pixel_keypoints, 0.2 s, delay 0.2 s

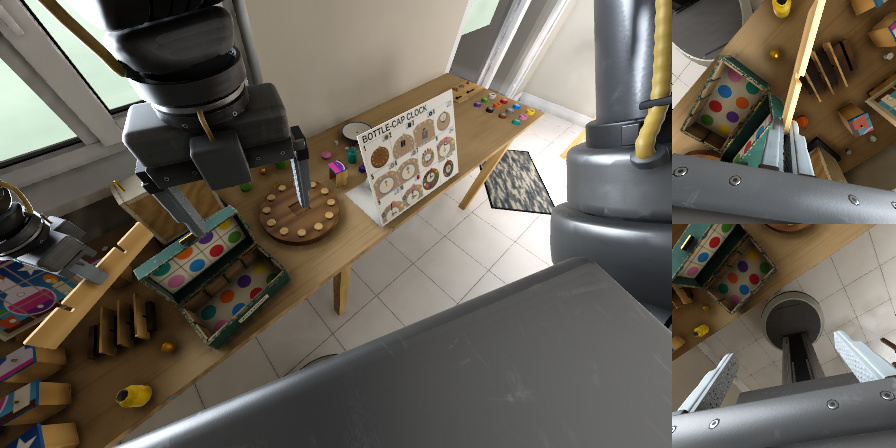R -96 -18 278, 0 58 81, 94 -28 20, 110. L -421 91 424, -1 58 81, -96 -23 16, 4. Base. Head -20 54. Camera 660, 0 -58 -81

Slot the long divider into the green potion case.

R370322502 L291516629330563601337569599 B500500500 E501500
